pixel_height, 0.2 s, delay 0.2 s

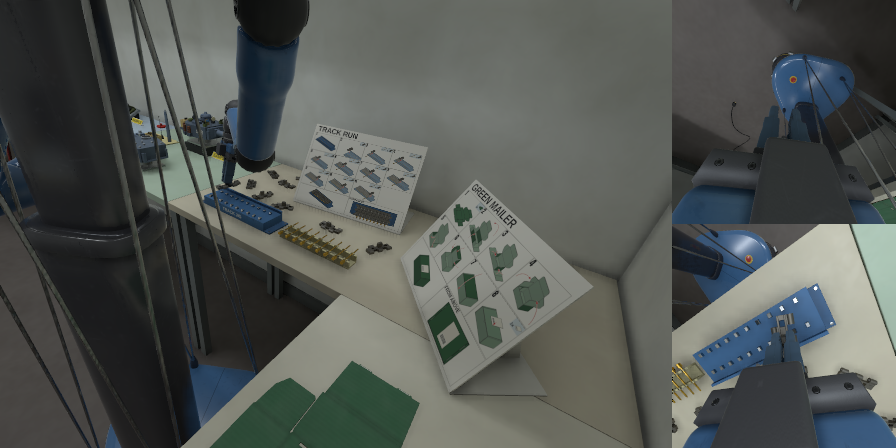R -331 449 1046, -15 96 -23, -60 9 80, 7. L -530 459 753, 0 100 0, 100 0 -8, 17. Base. Camera 547, 5 49 87, 100 -9 0

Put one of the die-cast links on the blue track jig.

R216181080500464515493 L117217089500500500500 B500500500
